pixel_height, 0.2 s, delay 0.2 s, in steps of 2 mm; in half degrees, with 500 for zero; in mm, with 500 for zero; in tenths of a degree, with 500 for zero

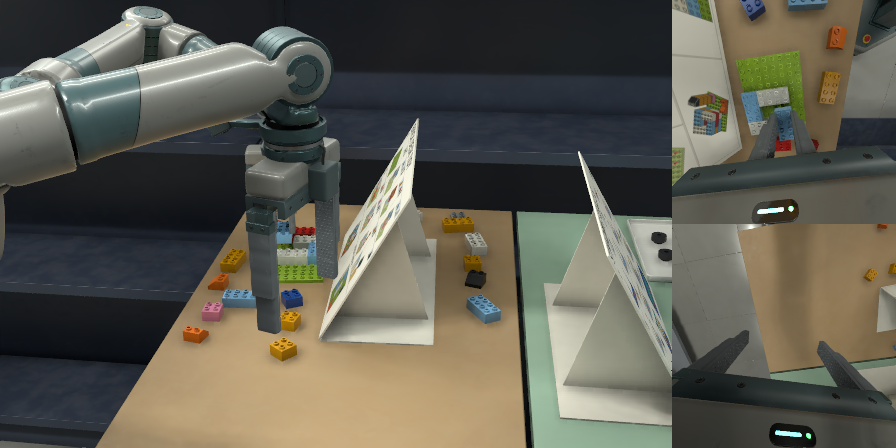R -52 473 882, 0 100 0, 44 0 90, 128. L -122 715 1614, 0 100 1, -100 0 1, 25. Base. Camera 1604, -1 40 91, 100 2 0

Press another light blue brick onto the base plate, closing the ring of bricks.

R299291565500500500500 L282227443500501500475 B500500500
